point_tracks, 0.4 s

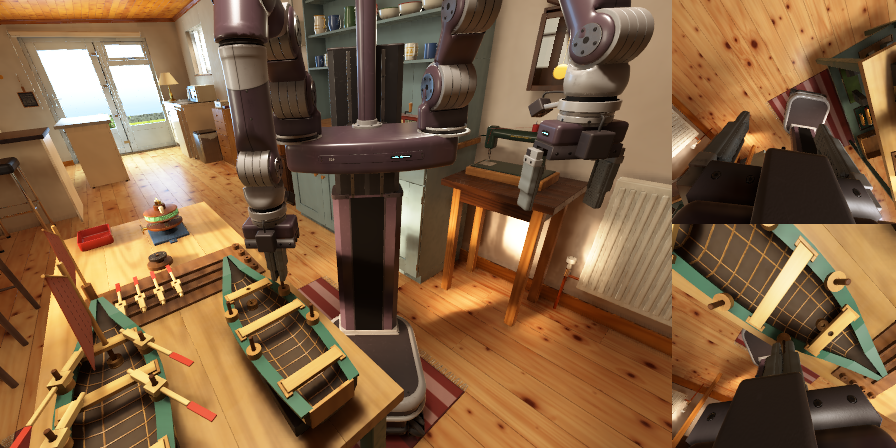R -117 100 623, 6 88 46, -99 2 10, 6. L 362 -39 489, 6 89 46, -100 3 7, 94. Base. Camera 519, -6 -89 -46
0: (268.8, 219.8, 0.567)
1: (284.4, 271.5, 0.621)
2: (272.2, 271.5, 0.624)
10: (581.8, 121.6, 0.434)
11: (521.7, 200.0, 0.493)
12: (595.4, 197.4, 0.485)
base: (0.000, 0.000, 0.000)

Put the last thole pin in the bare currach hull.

0: (269.7, 221.7, 0.569)
1: (285.3, 273.1, 0.623)
2: (272.9, 273.0, 0.626)
10: (581.8, 121.6, 0.434)
11: (521.8, 200.0, 0.493)
12: (595.5, 197.4, 0.486)
